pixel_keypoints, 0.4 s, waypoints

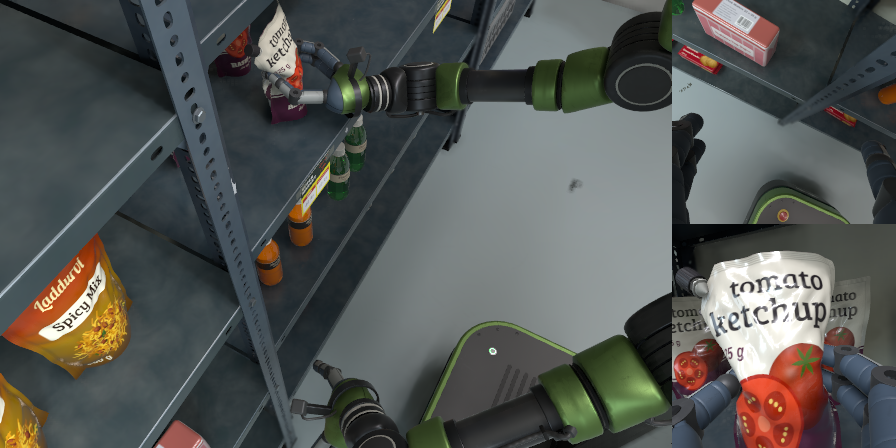R -88 -263 931, -93 -38 2, 33 -79 52, 43, tips 0 -32 145, 12 29 146, -12 28 147. L -36 286 841, -47 32 83, 15 -89 43, 126, tips 0 75 145, 12 -74 147, -12 -74 147. Camera 1665, 0 -55 -84

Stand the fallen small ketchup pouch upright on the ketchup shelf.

R515309507443283512454256503t500508499i500495499m500492498 L514780500483712500467859500
